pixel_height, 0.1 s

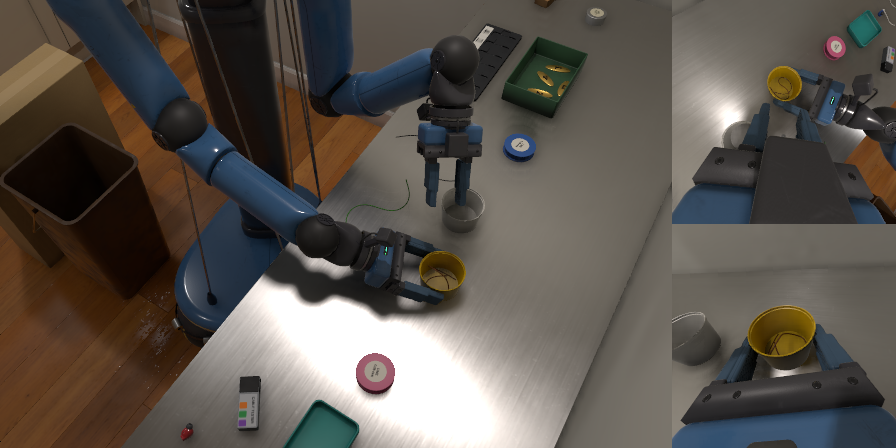R 144 941 536, 92 37 -16, -17 -1 -99, 76. L 156 821 619, -3 80 -60, -99 -12 -11, 40. Camera 968, -3 82 57, 100 3 0

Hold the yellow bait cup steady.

R435275027500500500497 L446187159500500500500
